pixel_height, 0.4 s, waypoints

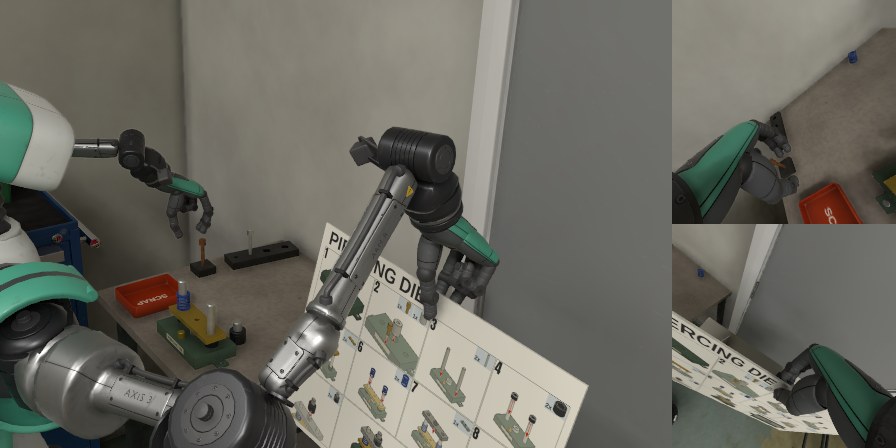R 140 504 873, -14 98 -12, 79 18 59, 0, tips 16 39 124, 25 50 126, 7 51 124, -10 43 56, -22 42 51. L -274 751 1592, 2 100 4, -81 3 -59, 35, tips 15 -22 124, 24 -72 125, 6 -72 126, -10 -40 66, -22 -39 60. Base. Camera 907, 2 42 91, 100 -4 0

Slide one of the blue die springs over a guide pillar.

R436307405500500500500t507536480i492479489m497486491r500499500l501499501 L189228158500500500501t500501500i500500500m500500500r500500500l500501499 B535550500
